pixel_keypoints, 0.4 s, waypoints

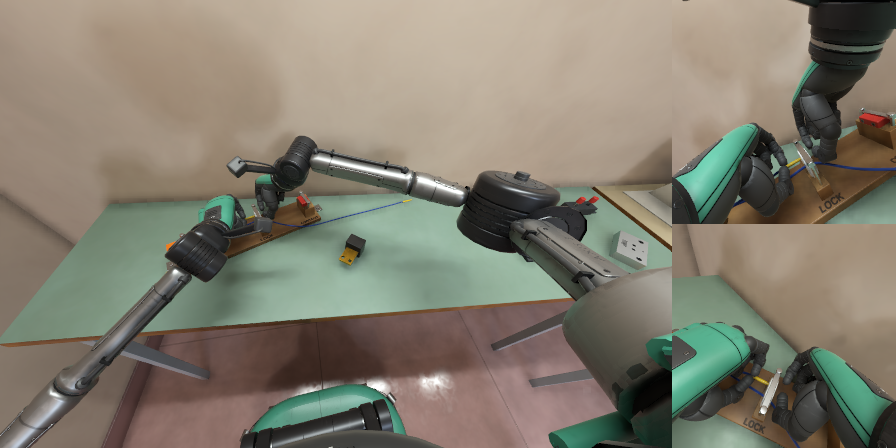R -181 -25 568, -25 79 56, -52 -60 61, 5, tips 18 33 106, 18 62 108, 6 44 74, -10 40 66, -21 39 60. L -226 -11 550, 3 21 98, 36 91 -20, 0, tips 17 -37 106, 19 -52 108, 7 -44 63, -10 -43 56, -22 -42 51. Base. Head -11 40. Camera 460, 3 -65 -76

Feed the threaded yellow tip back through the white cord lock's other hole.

R432419500430489496426479504t500500500i500500500m500500500r500500500l500500500 L381471499t500495498i501506497m500500500r500500500l500500500 B500500500 E501500
